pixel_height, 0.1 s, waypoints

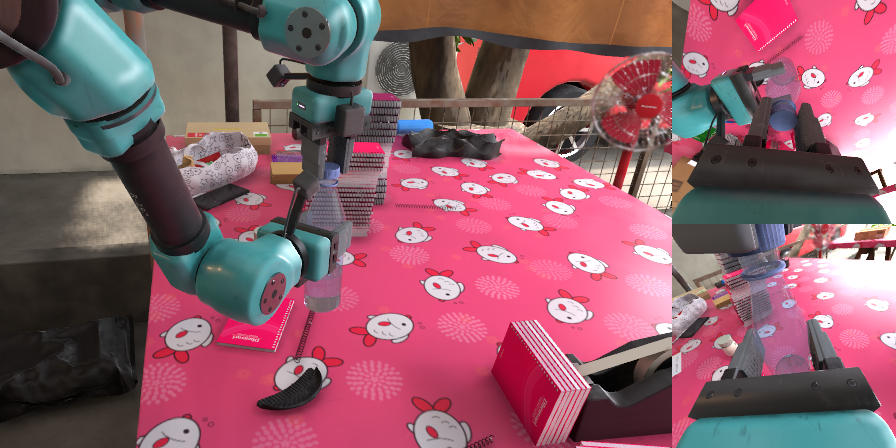R 2 353 700, 47 7 88, 88 -1 -47, 55. L 0 254 704, -5 100 7, 79 0 61, 31. Camera 550, 2 44 90, 100 -5 0

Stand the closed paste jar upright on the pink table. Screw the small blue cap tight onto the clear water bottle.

R324229196499499501494 L326163296500487500469
